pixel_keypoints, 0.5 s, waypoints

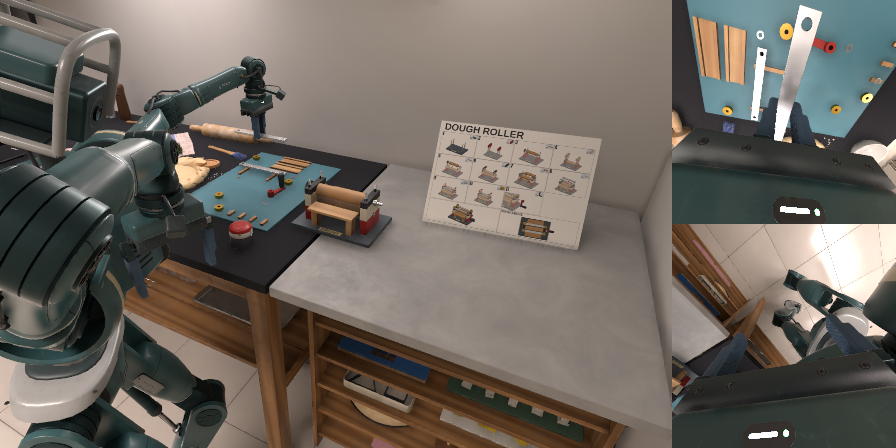R -260 79 710, 0 86 52, -71 37 -61, 110. L -250 -297 1419, 0 85 53, -46 47 -75, 19. Base. Camera 1573, 0 -85 -52

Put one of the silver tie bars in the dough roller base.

R327476500 L460329407460390416464386407 B500500500
